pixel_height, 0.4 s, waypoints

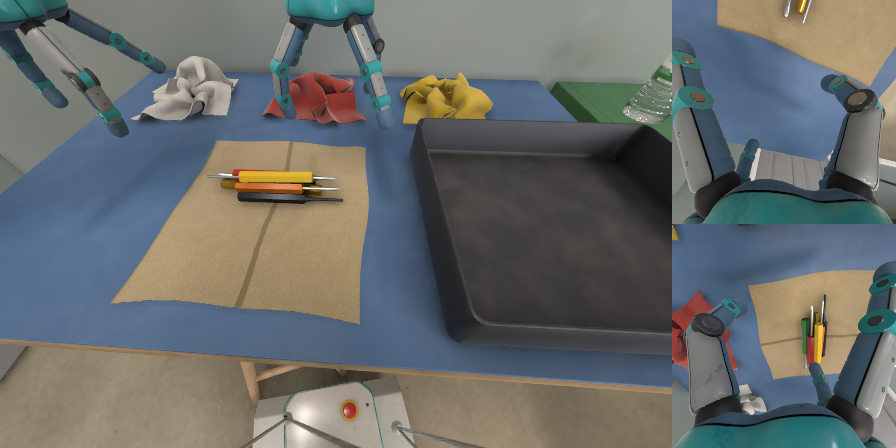R -5 144 309, 0 100 -1, -83 -1 -55, 98, tips 0 -57 123, 96 0 108, 0 55 123, -96 0 108. L -265 136 259, 0 100 0, 86 0 -51, 99, tips 0 57 123, 96 0 109, 0 -56 123, -94 0 110. Base. Head -9 52. Camera 253, 0 79 62, 100 0 0

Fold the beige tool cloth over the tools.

R335092108501518500473t500511500i499500500m500481500r501500501 L120099114501487501473t500490500i500500500m500519500r498500499 B499500500 E501500
